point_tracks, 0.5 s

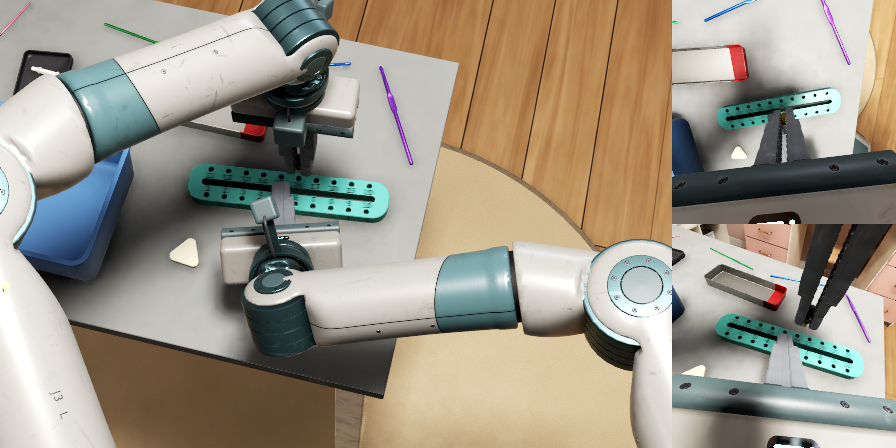R -67 -36 1215, -5 -48 88, 100 -6 3, 0. L -43 -73 1174, -1 39 92, 99 14 -5, 7. Camera 1135, 0 -39 -92
0: (280.7, 242.4, 1.109)
1: (271.9, 193.9, 1.214)
2: (288.4, 193.0, 1.215)
10: (295.1, 110.0, 1.064)
11: (309.5, 162.5, 1.173)
12: (286.8, 159.3, 1.175)

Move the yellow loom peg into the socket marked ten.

0: (282.5, 244.0, 1.122)
1: (274.2, 198.6, 1.228)
2: (290.7, 197.7, 1.229)
10: (368.5, 150.2, 1.083)
11: (373.6, 197.8, 1.193)
12: (357.0, 195.4, 1.194)
